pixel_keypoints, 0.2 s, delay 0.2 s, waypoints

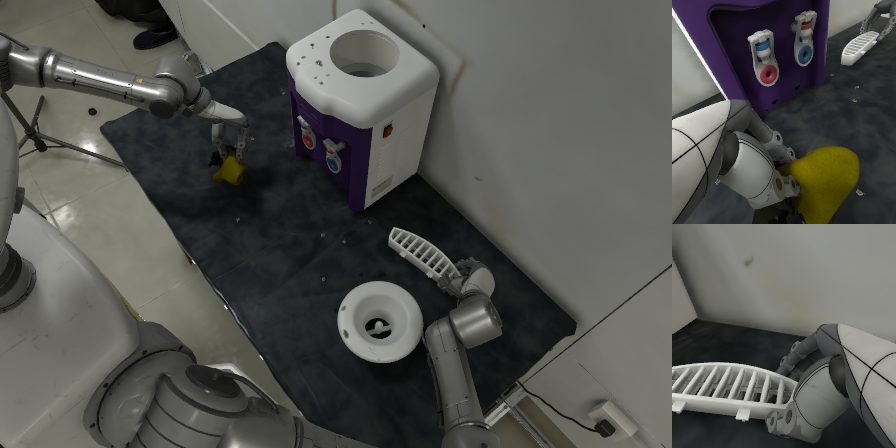R 264 119 1172, -36 4 93, 78 -53 33, 39, tips 14 22 134, 25 78 135, 7 76 135, -11 72 131. L -244 -162 1239, 0 82 58, -92 23 -33, 9, tips 15 -30 136, 26 -54 136, 10 -56 137, -11 -53 133. Base. Camera 1088, 1 -52 -85

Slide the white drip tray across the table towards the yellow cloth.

R622527542582551527589529528t501514497i499490498m500496499r500499500 L395345484397417482405415481t506457483i493522489m495515492r500502499 B500501500
